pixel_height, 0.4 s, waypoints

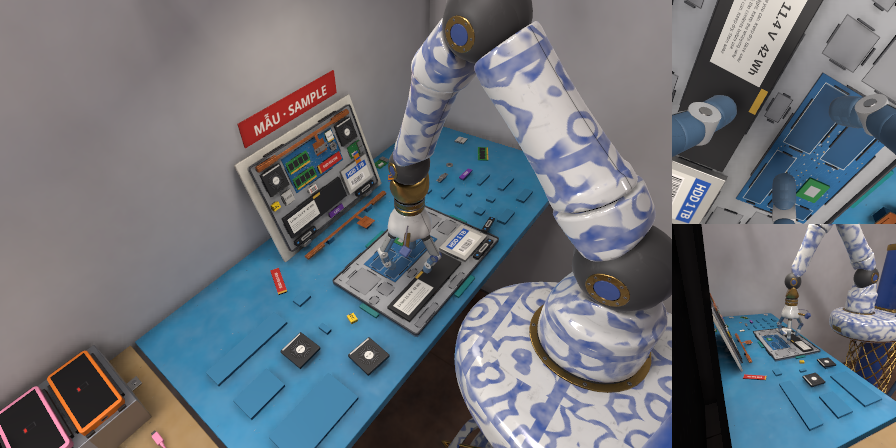R 79 719 663, 0 100 1, -74 0 67, 68, tips 0 -43 146, 36 21 146, -36 21 146. Base. Camera 775, -8 67 74, 99 12 0

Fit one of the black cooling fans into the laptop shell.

R357293057500500500509t500496501i504503501m496502501 B500500500
